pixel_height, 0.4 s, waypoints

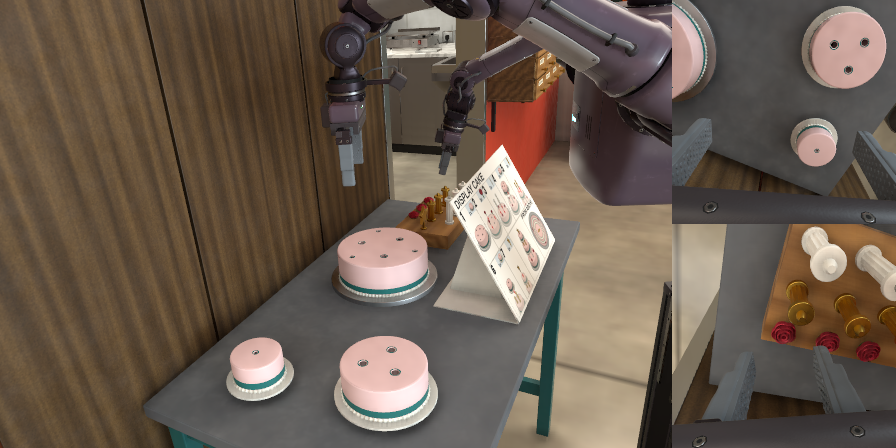R 275 538 1564, -26 97 4, -16 0 -99, 44. L 2 297 910, 0 100 0, -16 0 -99, 110. Base. Camera 696, -4 40 91, 100 10 0

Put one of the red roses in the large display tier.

R429189088 L352166399 B500500500
